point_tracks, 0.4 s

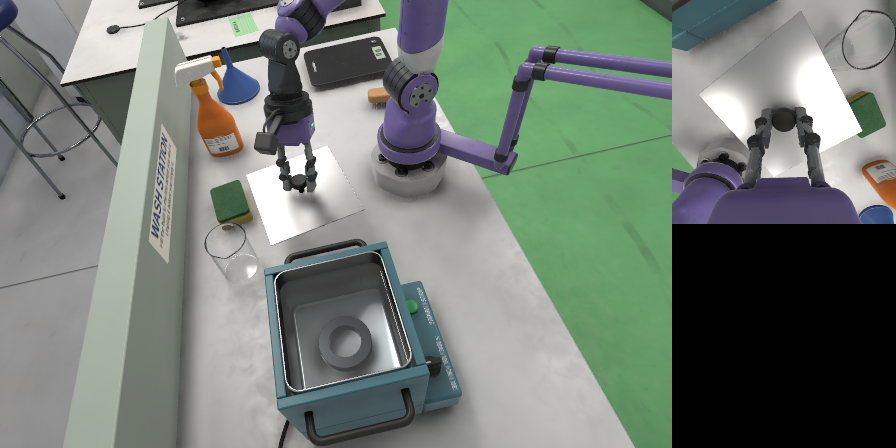R -60 -69 669, 7 79 61, -98 -7 20, 26. Camera 1454, -12 -60 -79
0: (287.7, 109.9, 0.596)
1: (312.0, 181.3, 0.664)
2: (284.5, 180.0, 0.674)

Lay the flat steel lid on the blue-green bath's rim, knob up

0: (271.5, 80.4, 0.507)
1: (291.5, 165.8, 0.579)
2: (278.0, 164.7, 0.584)
